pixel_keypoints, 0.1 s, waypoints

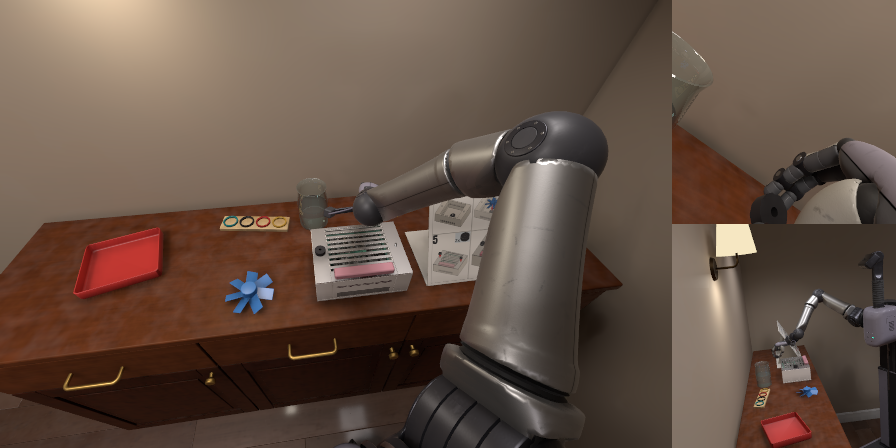R 72 -47 735, 0 41 91, 18 -90 41, 18, tips 13 23 104, 20 54 105, 5 55 105, -9 36 47. Base. Head -33 46. Camera 1485, 0 -70 -72

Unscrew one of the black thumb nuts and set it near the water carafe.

R518415551515470528516460526t501516495i499493498m500492497r500500501 B500500500 E503499
